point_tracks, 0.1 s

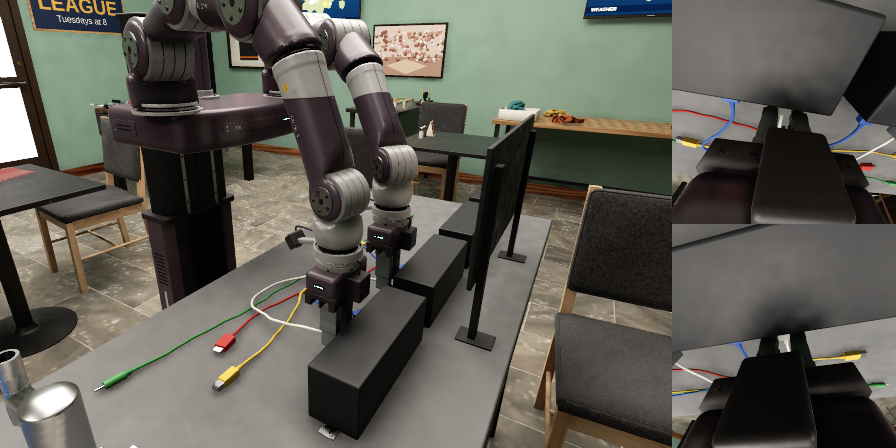R 0 168 624, -2 92 39, -52 32 -79, 20. L 97 107 777, -1 93 38, -51 32 -80, 20. Base. Camera 439, 1 -93 -38
0: (336.7, 263.4, 0.577)
1: (341.6, 325.9, 0.640)
2: (328.0, 339.8, 0.608)
10: (389.6, 220.6, 0.731)
11: (381.5, 283.5, 0.761)
12: (390.0, 274.5, 0.793)
base: (0.000, 0.000, 0.000)

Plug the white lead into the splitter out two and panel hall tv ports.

0: (340.6, 263.8, 0.574)
1: (342.2, 330.0, 0.628)
2: (335.5, 337.0, 0.612)
10: (392.9, 220.7, 0.728)
11: (387.0, 281.7, 0.765)
12: (391.3, 277.1, 0.781)
